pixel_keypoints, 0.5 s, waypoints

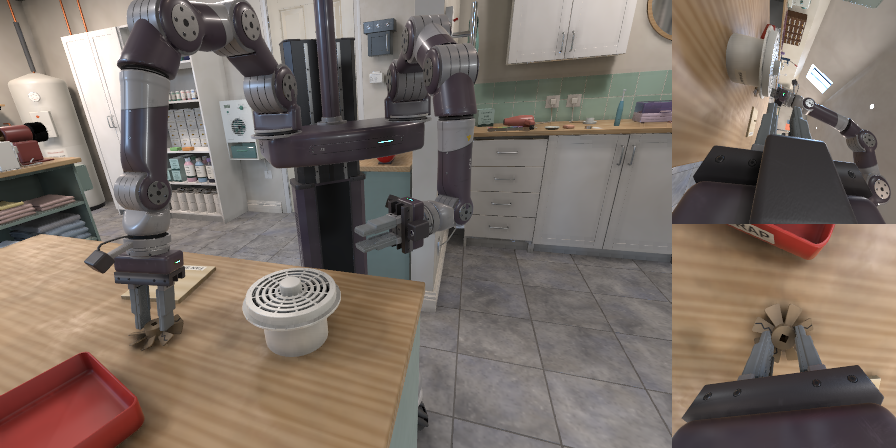R -314 167 585, -2 98 19, -100 -4 9, 33. L 52 26 613, -87 26 -42, -9 -92 -38, 21. Base. Camera 374, -7 -93 -36

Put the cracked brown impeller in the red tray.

R313537494324638497313637492 L578495500 B500500500
